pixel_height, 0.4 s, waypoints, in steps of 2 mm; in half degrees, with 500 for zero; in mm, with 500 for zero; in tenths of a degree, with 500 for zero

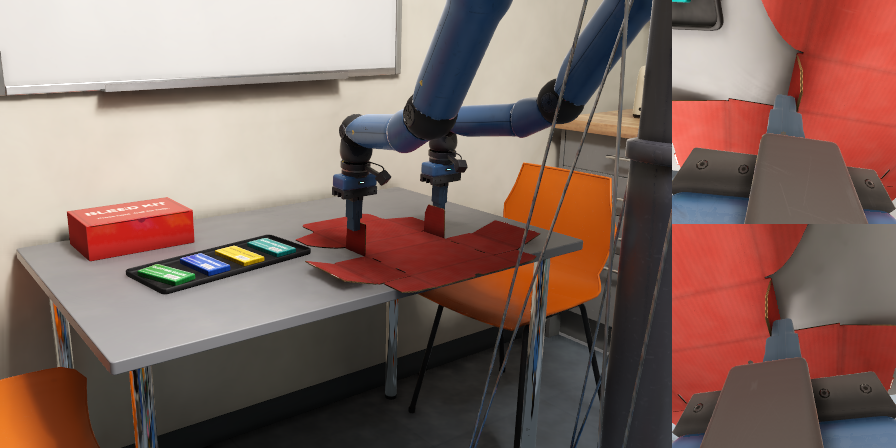R 261 463 1791, -2 100 4, 83 0 56, 0. L 39 462 1639, -3 100 4, 83 0 56, 0. Base. Camera 1265, 0 27 96, 100 0 0

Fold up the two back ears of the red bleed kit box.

R424220388511500508501 L370231389512500508500 B500500500
